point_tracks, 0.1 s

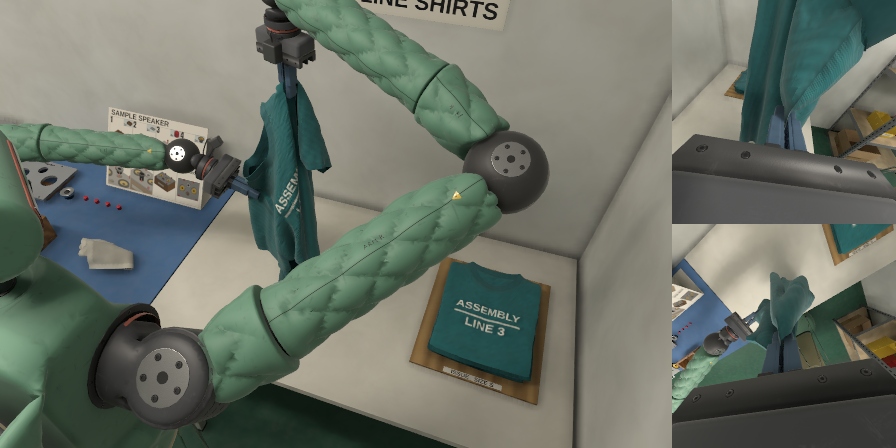R -95 -270 999, 0 70 71, 78 45 -44, 3. L -201 -79 1250, 90 44 -1, -34 67 -66, 3. Base. Camera 2059, 0 -70 -72
0: (283.2, 30.9, 0.913)
1: (283.5, 87.2, 1.004)
2: (291.8, 90.9, 0.994)
10: (212.6, 170.5, 1.251)
11: (253.2, 194.5, 1.242)
12: (257.2, 188.8, 1.257)
base: (0.000, 0.000, 0.000)

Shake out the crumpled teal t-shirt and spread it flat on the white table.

0: (287.0, 33.2, 0.917)
1: (287.8, 89.1, 1.007)
2: (294.2, 92.8, 0.997)
10: (207.3, 162.1, 1.240)
11: (247.5, 188.5, 1.241)
12: (251.2, 183.5, 1.254)
